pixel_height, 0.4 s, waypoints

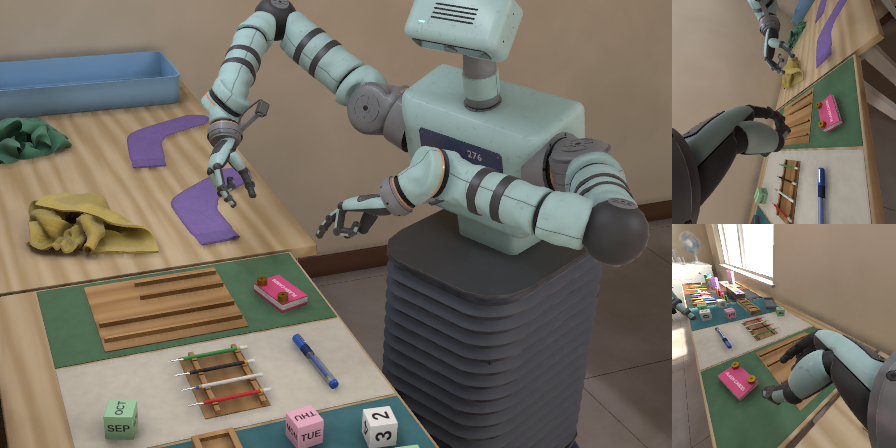R -146 717 1570, 52 76 -39, -59 -1 -81, 25, tips 13 13 105, 13 65 105, 5 36 62. L 40 715 1376, -30 94 -15, 87 21 -44, 0, tips 28 -65 80, 24 -92 102, 5 -34 53. Base. Camera 868, 2 44 90, 100 -4 0

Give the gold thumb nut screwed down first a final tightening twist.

R241196150500500500501t500499500i500500500m500500500 L344248151t500500501i500500500m500500500 B500500500
